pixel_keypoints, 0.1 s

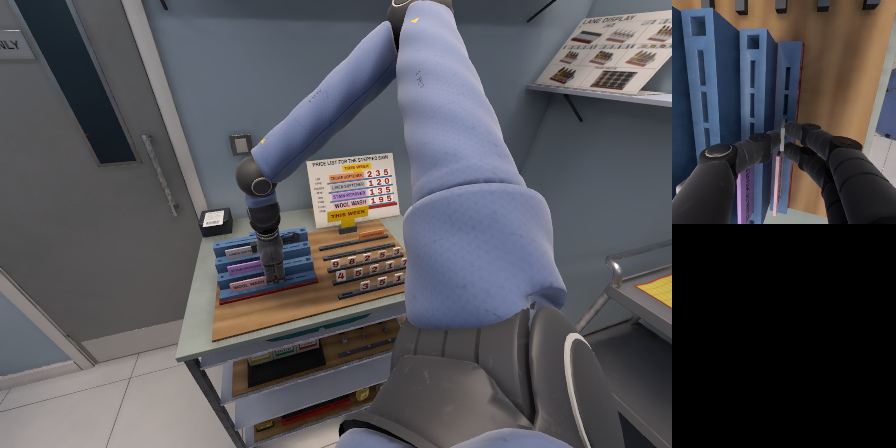R -192 155 810, -6 72 69, 30 67 -68, 0, tips 0 -14 176, 15 9 177, -15 9 178. Base. Head -51 33. Camera 1516, 0 -83 -55

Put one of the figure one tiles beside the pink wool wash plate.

R434537503438572499439576506t500509497i500491496m500492496 B500500500
